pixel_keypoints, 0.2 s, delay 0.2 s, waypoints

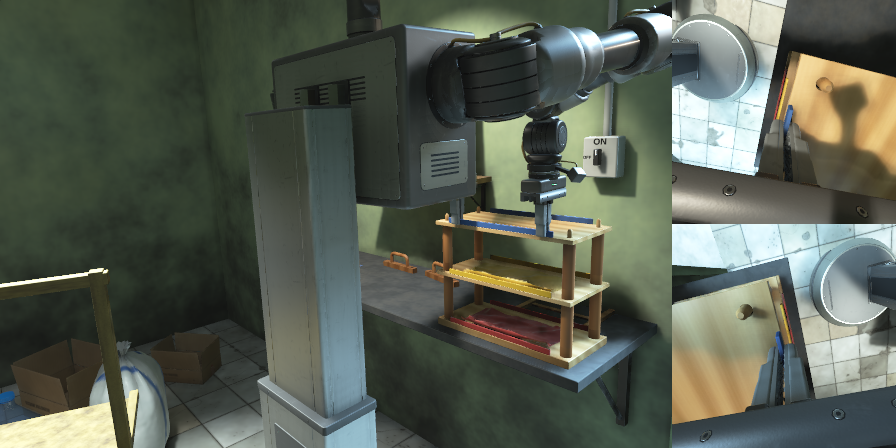R 466 16 1087, 6 98 20, -79 17 -59, 4. L 320 -12 1273, 6 98 19, 79 -17 59, 4. Base. Camera 1368, -6 -98 -19

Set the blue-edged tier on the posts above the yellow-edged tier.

R705432501706510499701512503 L619426501621493499617495503 B500500501
